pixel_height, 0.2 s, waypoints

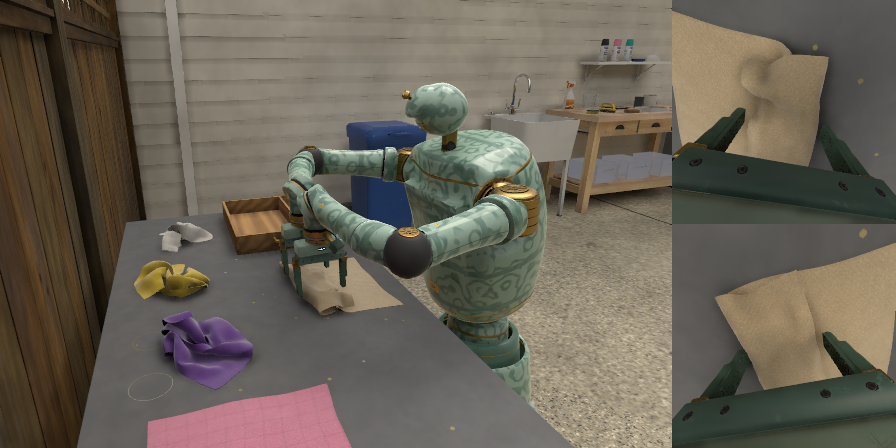R -80 527 1157, 5 100 1, 95 -5 32, 100. L -37 528 1045, 4 100 1, -95 5 -32, 100. Base. Camera 563, 0 33 94, 100 0 0

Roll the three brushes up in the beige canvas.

R306265037499500503500 L321284036499500503500 B500500500
